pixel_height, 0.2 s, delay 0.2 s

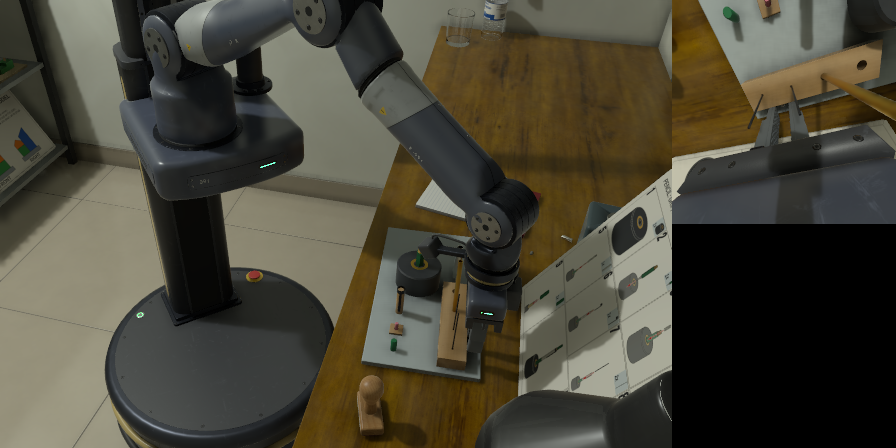R 207 677 608, 0 100 0, 19 0 98, 17. Base. Camera 716, 1 61 79, 100 -1 0

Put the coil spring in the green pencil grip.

R474340032 B500500500
